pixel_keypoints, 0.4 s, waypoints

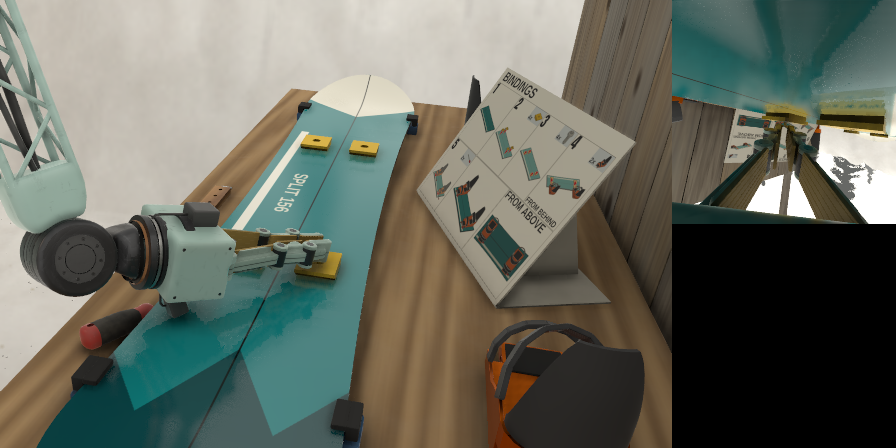R -36 35 900, 78 0 63, -58 -41 71, 9. Base. Camera 483, 7 -89 -46

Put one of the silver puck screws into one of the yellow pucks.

R403539501478540505471531498 B500500500
